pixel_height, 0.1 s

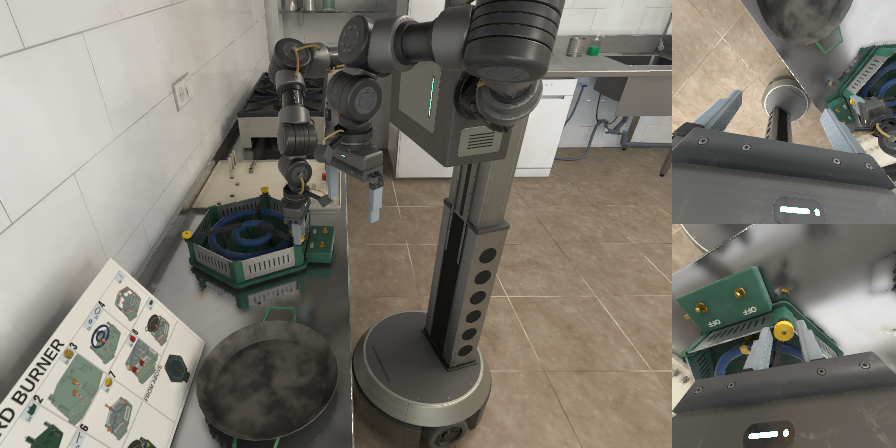R -110 666 964, 0 100 0, -18 0 -98, 35. L 28 406 699, 0 100 0, -62 0 78, 110. Base. Camera 790, -1 54 84, 100 1 0

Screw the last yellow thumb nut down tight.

R298235124500501500465 L351202384 B500500500
